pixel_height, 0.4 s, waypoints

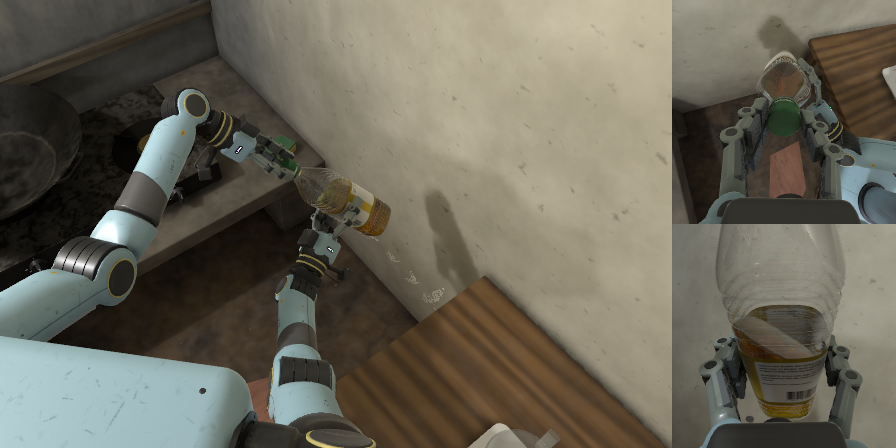R 11 950 769, 43 -23 87, 64 -61 -47, 76. L -104 836 759, 71 71 5, 24 -18 -95, 35. Camera 1146, -1 80 60, 100 1 0

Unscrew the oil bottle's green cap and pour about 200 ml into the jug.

R344199197500500498490 L283165317467469498491
